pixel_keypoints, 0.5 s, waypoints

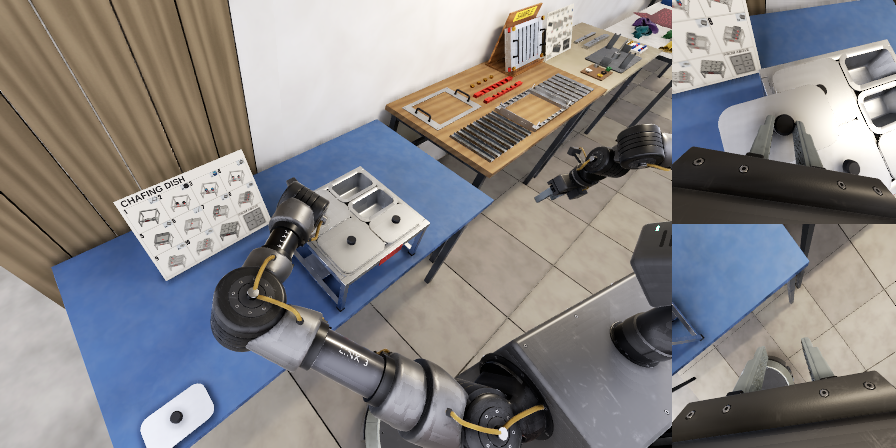R 675 -86 1005, -15 36 92, 96 -16 22, 48. L -100 -11 902, -15 6 99, 98 -9 16, 27. Base. Camera 987, 7 -62 -78

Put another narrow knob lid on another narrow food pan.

R740431499 L519433633516443615506444618 B500500500
